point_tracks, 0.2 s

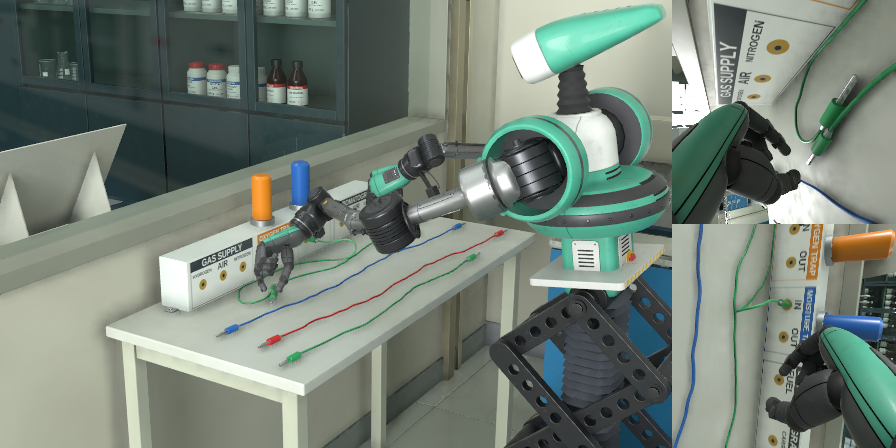R 115 -41 2445, -6 54 84, -98 15 -16, 16, tips 15 25 124, 15 69 125, 6 44 74, -10 40 66, -21 39 59. L -142 137 2154, -6 92 -39, 100 3 -8, 9, tips 15 -30 124, 16 -64 125, 6 -44 74, -10 -40 66, -22 -39 60. Base. Camera 1574, 0 -96 -29
0: (385.7, 179.1, 2.344)
1: (387.7, 205.6, 2.448)
2: (373.9, 207.7, 2.442)
3: (0.015, 0.025, 0.124)
4: (0.015, 0.069, 0.125)
5: (0.006, 0.044, 0.074)
6: (-0.010, 0.040, 0.066)
7: (-0.021, 0.039, 0.059)
10: (275.0, 234.7, 2.201)
11: (276.9, 285.1, 2.153)
12: (264.1, 284.7, 2.156)
13: (0.015, -0.030, 0.124)
14: (0.016, -0.064, 0.125)
15: (0.006, -0.044, 0.074)
16: (-0.010, -0.040, 0.066)
17: (-0.022, -0.039, 0.060)
base: (0.000, 0.000, 0.000)

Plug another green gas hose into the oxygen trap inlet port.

0: (385.6, 179.2, 2.345)
1: (387.7, 205.7, 2.448)
2: (373.8, 207.8, 2.443)
7: (-0.022, 0.039, 0.059)
10: (275.1, 237.5, 2.202)
11: (277.5, 288.0, 2.154)
12: (264.4, 287.6, 2.156)
13: (0.015, -0.029, 0.124)
14: (0.015, -0.064, 0.125)
15: (0.006, -0.043, 0.075)
